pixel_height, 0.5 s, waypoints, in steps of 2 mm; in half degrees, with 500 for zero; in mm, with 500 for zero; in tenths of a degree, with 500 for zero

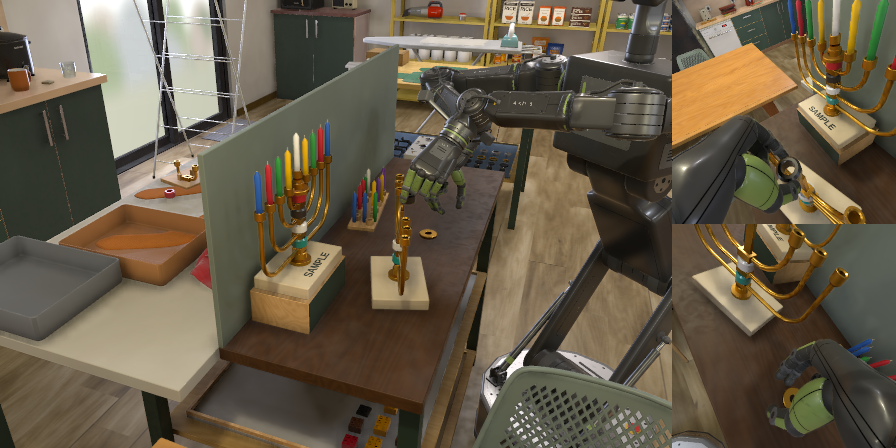R 288 610 1321, 21 97 -12, -96 18 -22, 32, tips 15 24 124, 23 70 125, 7 70 125, -10 40 66, -21 39 59. L 155 487 1113, -33 92 19, 52 1 85, 17, tips 15 -24 124, 15 -66 125, 7 -45 62, -10 -43 56, -22 -42 51. Base. Camera 1542, 0 45 89, 100 0 0

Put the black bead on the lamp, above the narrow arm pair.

R448205466500500500501t500499500i500500500m500500500r500500500l500500499 L402203516500500500485t501483496i503516496m500500500r500500500l500500500 B500500500
